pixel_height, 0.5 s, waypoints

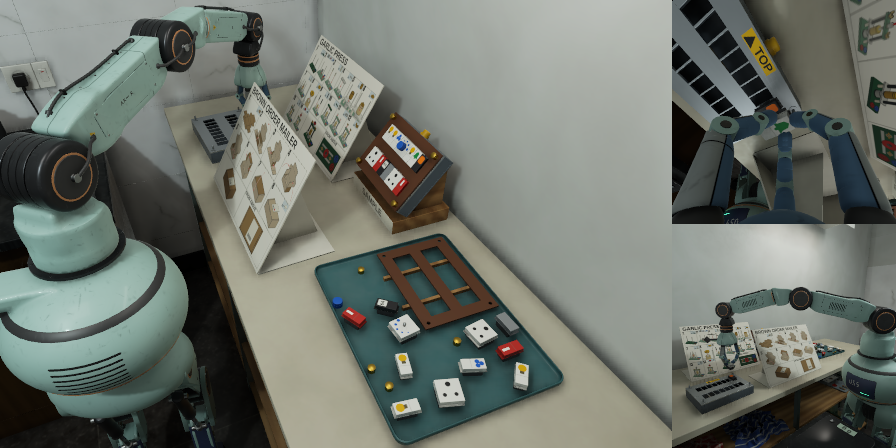R -248 675 1338, -2 100 -1, 84 1 -55, 18, tips 0 -18 145, 12 9 145, -16 11 145. Base. Camera 792, 0 64 77, 100 0 0

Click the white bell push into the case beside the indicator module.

R244118089501500500485t499513494i488494494m515487491 B500500500
